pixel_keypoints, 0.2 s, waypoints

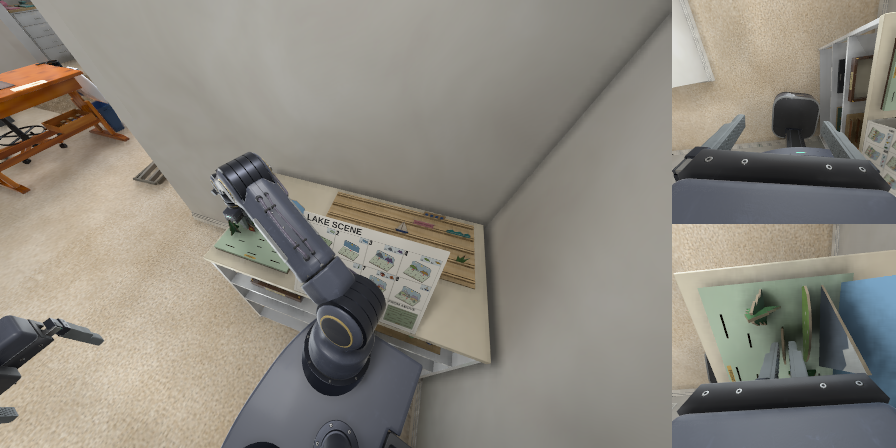R -354 0 895, 0 62 78, 34 -74 58, 13. L -459 243 363, 0 62 78, 53 -66 53, 110. Base. Head -58 52. Camera 1589, 0 -62 -79

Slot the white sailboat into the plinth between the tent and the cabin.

R398458470407496473411487474 L130707500261666500165788500 B500500500 E501500
